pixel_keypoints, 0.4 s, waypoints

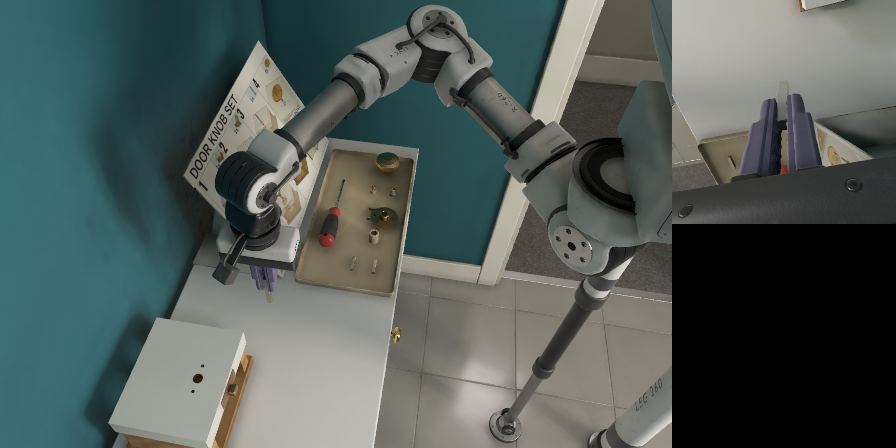R -110 92 883, 1 65 76, -98 -13 13, 7. Base. Camera 926, -1 -65 -76

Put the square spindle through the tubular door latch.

R327616365354687380341684379 B500500500
